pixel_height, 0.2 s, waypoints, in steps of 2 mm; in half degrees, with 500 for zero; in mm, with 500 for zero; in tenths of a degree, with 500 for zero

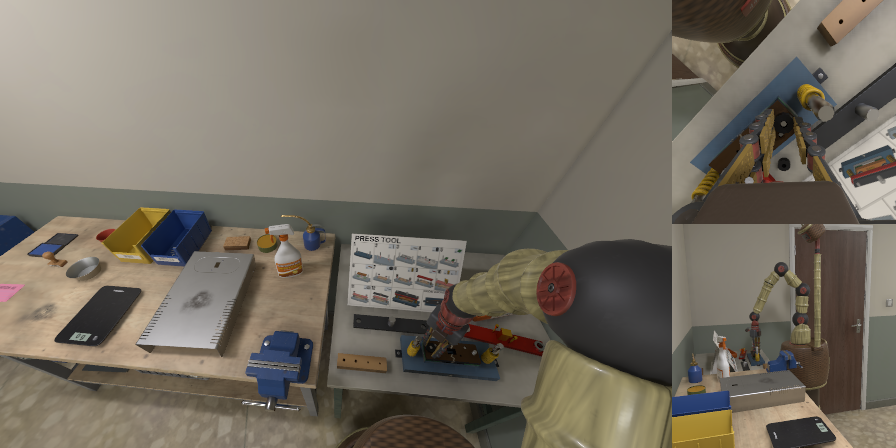R 310 814 305, 0 100 0, -70 0 72, 27. Base. Camera 1752, 0 68 73, 100 0 0

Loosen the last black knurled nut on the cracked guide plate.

R432344469500542500515 B500500500
